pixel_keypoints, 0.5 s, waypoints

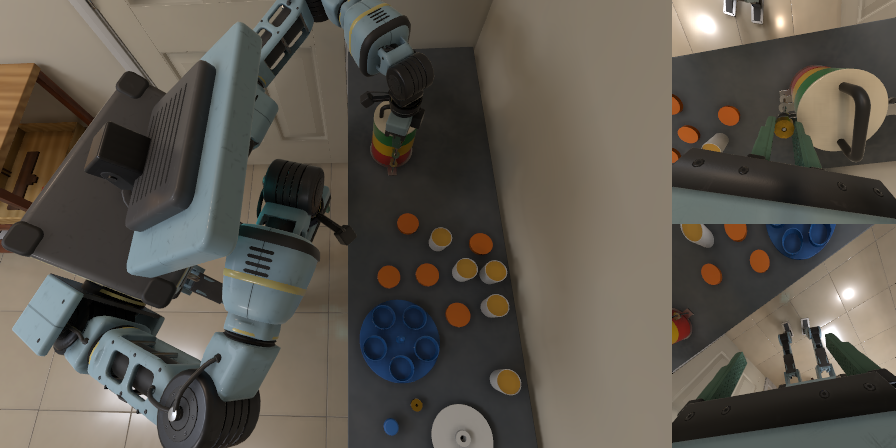R -45 20 689, 6 35 94, -37 88 -30, 110. L 158 -217 885, 6 35 93, 38 -87 30, 24. Base. Camera 943, -6 -35 -94

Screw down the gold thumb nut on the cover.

R467479500 L567324499563367495559375504 B500500500
